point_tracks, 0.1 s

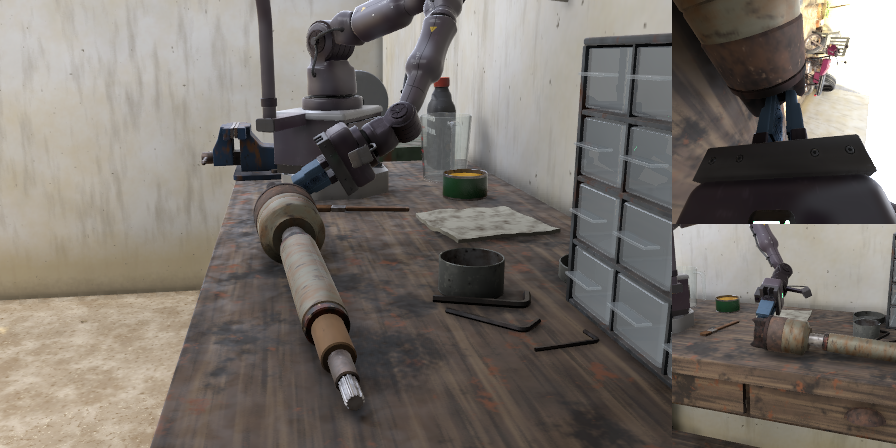R -51 -62 1028, -85 52 4, -50 -79 -36, 9. Camera 1169, -2 -97 -25
0: (368.1, 142.4, 1.024)
1: (306.8, 190.4, 1.034)
2: (297.2, 175.3, 1.023)

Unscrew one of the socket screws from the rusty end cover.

0: (367.9, 142.5, 1.024)
1: (308.4, 193.1, 1.036)
2: (295.4, 172.7, 1.022)
